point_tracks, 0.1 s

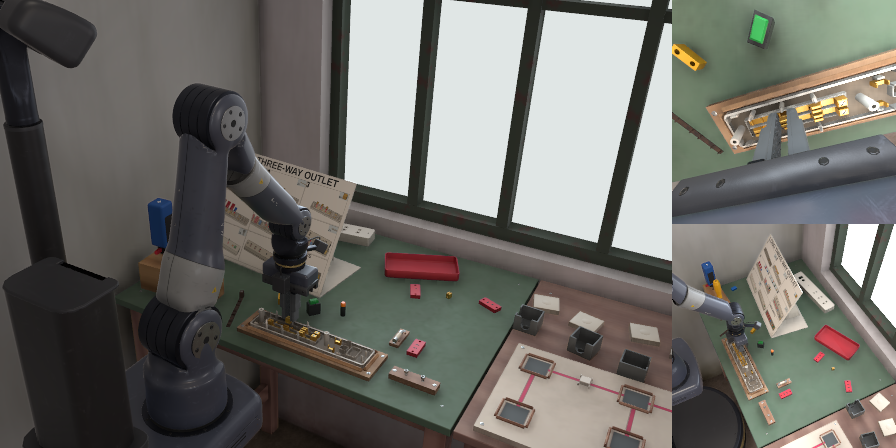R -99 193 1464, -3 89 45, 87 24 -43, 10. Base. Camera 882, 3 -89 -45
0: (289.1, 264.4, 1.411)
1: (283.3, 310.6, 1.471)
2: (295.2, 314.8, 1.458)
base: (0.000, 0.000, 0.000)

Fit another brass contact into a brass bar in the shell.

0: (289.1, 268.2, 1.415)
1: (285.2, 314.8, 1.473)
2: (293.2, 317.6, 1.464)
